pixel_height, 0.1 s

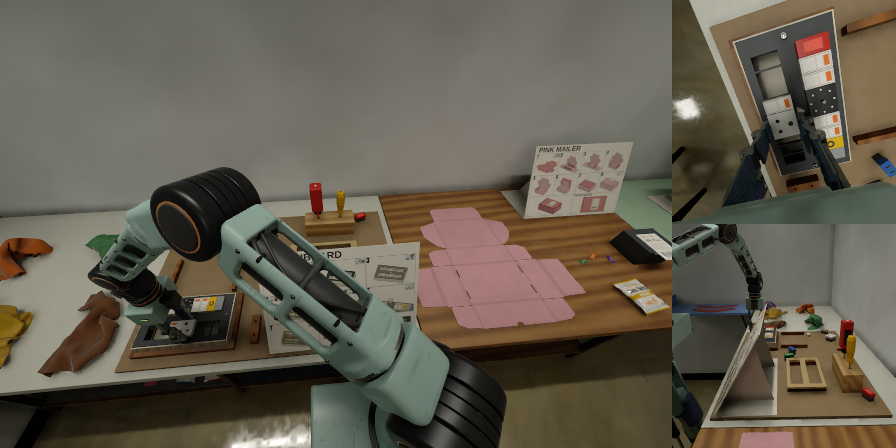R -425 698 274, 0 100 0, -8 0 100, 43. Base. Camera 780, 0 73 69, 100 0 0

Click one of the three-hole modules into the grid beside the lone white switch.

R183326075500500500491
